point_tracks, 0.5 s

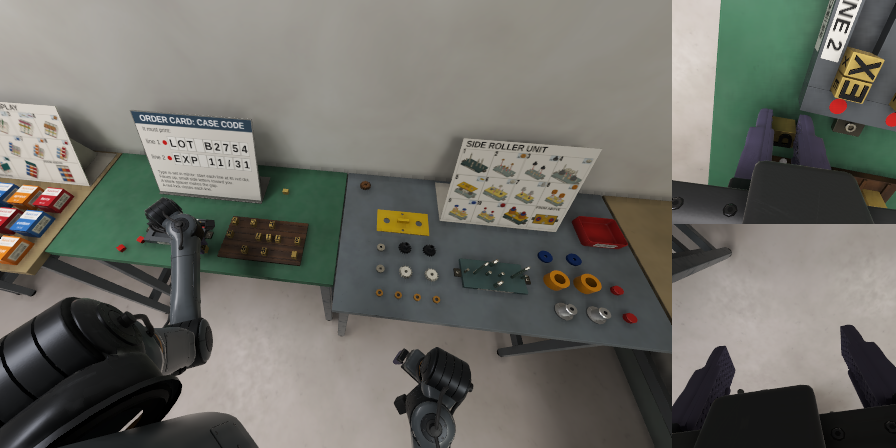R 201 384 638, 0 52 85, 74 57 -35, 94. L -464 80 856, 1 52 85, 6 -85 52, 21. Base. Head 42 59. Camera 1666, 0 -52 -85
0: (429.0, 372.8, 0.535)
1: (395.4, 356.4, 0.658)
2: (433.6, 391.3, 0.618)
10: (181.0, 228.7, 0.754)
11: (201.6, 240.9, 0.867)
12: (197.6, 251.7, 0.846)
base: (0.000, 0.000, 0.000)
head: (0.734, 1.021)

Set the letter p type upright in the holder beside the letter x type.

0: (428.9, 372.8, 0.535)
1: (395.3, 356.4, 0.658)
2: (433.4, 391.3, 0.618)
10: (153.7, 215.7, 0.742)
11: (178.3, 229.1, 0.855)
12: (176.0, 234.4, 0.846)
head: (0.731, 1.022)
